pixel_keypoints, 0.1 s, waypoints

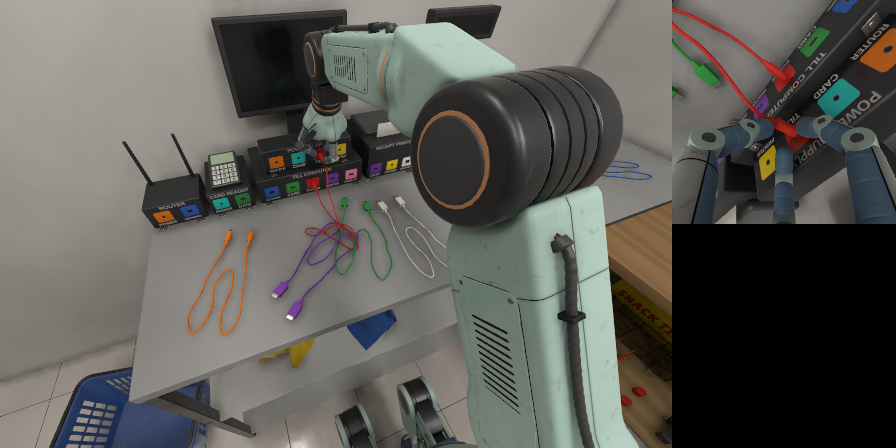R -34 -181 662, -10 38 92, -48 -83 29, 26, tips 0 -20 146, 19 11 146, -19 11 147. Base. Head -21 47. Camera 490, 0 -68 -73

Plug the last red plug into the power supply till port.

R486337481494401488478382485t500497501i501500500m500500500 B500500500 E503500
